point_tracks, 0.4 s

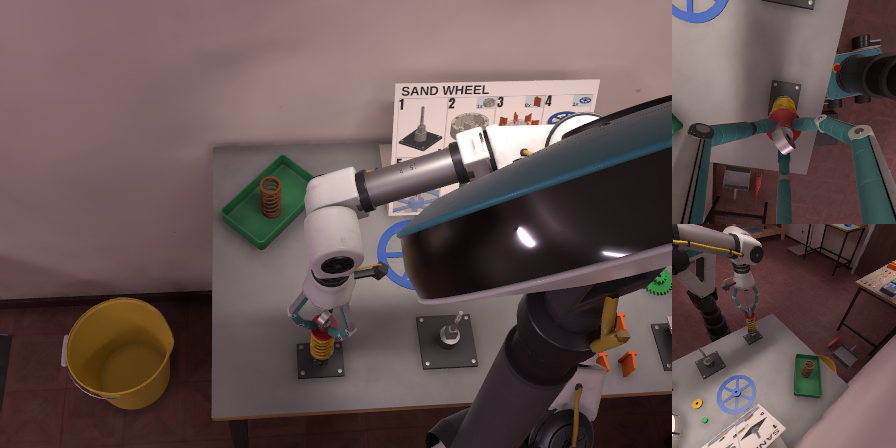R -20 171 1311, -6 50 86, -29 82 -49, 23, tips 0 -18 199, 16 9 200, -15 9 200. Base. Camera 1415, 6 -50 -87
0: (327.0, 292.7, 1.207)
1: (327.1, 310.7, 1.322)
2: (319.8, 332.8, 1.301)
3: (0.000, -0.018, 0.199)
4: (0.016, 0.009, 0.200)
5: (-0.015, 0.009, 0.200)
base: (0.000, 0.000, 0.000)

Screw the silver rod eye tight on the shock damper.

0: (327.0, 292.7, 1.208)
1: (314.6, 312.6, 1.319)
2: (332.6, 331.0, 1.304)
3: (0.000, -0.019, 0.199)
4: (0.017, 0.010, 0.200)
5: (-0.016, 0.009, 0.199)
